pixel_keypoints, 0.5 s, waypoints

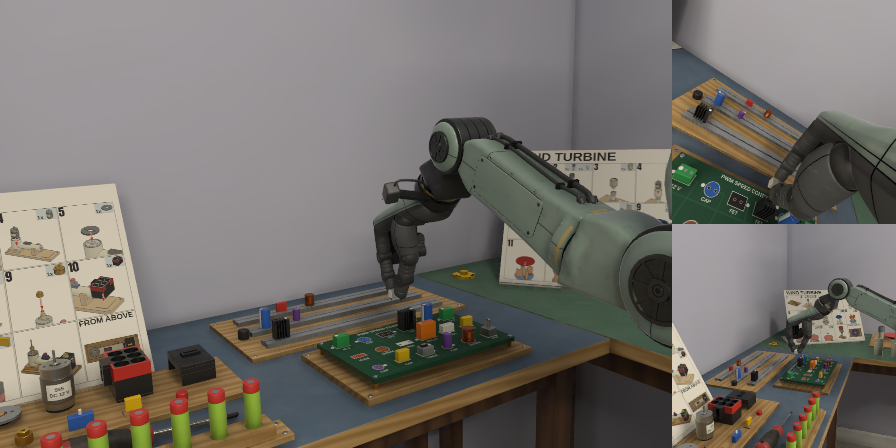R 93 93 927, -1 97 26, -40 -24 89, 0, tips 19 43 148, 22 67 150, 8 53 77, -13 50 69. Base. Camera 1104, -4 -98 -18

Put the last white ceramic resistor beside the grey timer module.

R571522434571644434564637435t501512496i502489495m500501499r500502498 B500500500
